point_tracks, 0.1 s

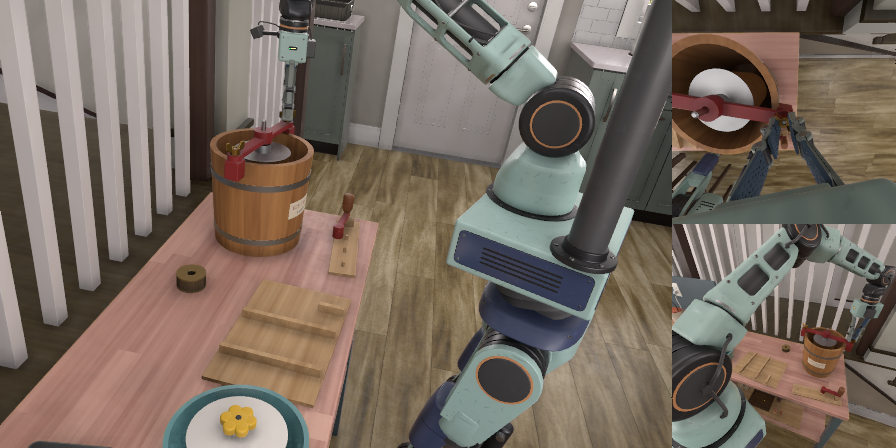R -113 -266 1329, -11 87 47, -9 -48 87, 17. Base. Camera 685, 11 -87 -47
0: (290.5, 57.4, 1.273)
1: (286.7, 111.7, 1.313)
2: (286.5, 106.9, 1.345)
base: (0.000, 0.000, 0.000)

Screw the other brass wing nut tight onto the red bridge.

0: (289.6, 57.5, 1.271)
1: (284.1, 111.0, 1.316)
2: (287.4, 107.7, 1.340)
